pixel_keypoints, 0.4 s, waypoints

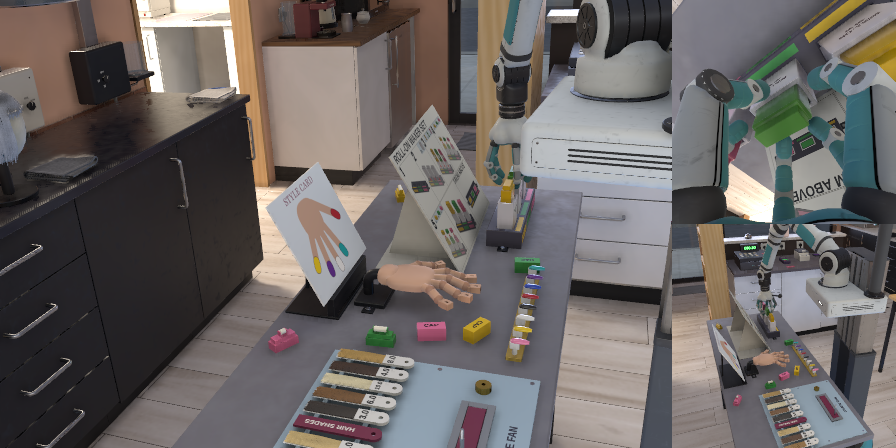R 423 -114 1702, 10 92 38, -93 -5 36, 52, tips 0 -34 146, 45 -15 147, 20 27 147, -20 27 146, -45 -15 146. Base. Camera 725, -6 -91 -40

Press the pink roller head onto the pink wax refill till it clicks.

R672329486690404486656403488t500500500i500500500m501501500r500500500l500500500 B500500500
